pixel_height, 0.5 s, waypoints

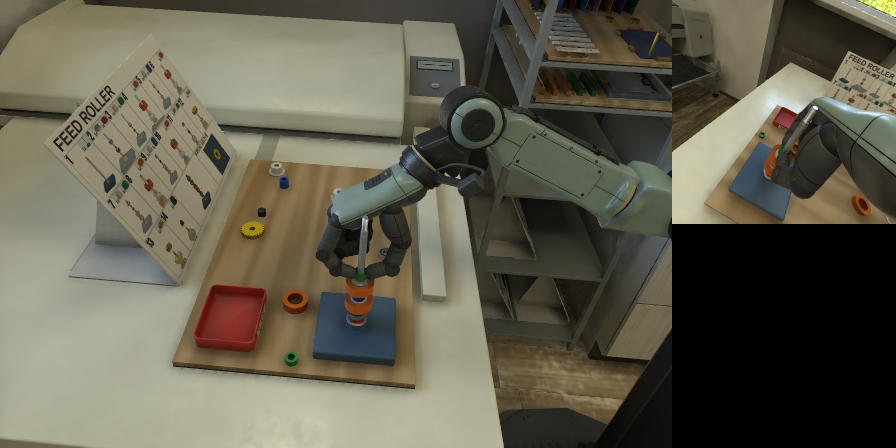R 49 534 532, -4 96 -26, -100 -3 3, 5, tips 22 38 128, 25 70 131, 8 54 77, -13 51 69. Base. Camera 663, 2 64 77, 100 -3 0

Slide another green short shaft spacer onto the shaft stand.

R358279123500500501495t500503499i500497498m500500500r500500499 B500500500
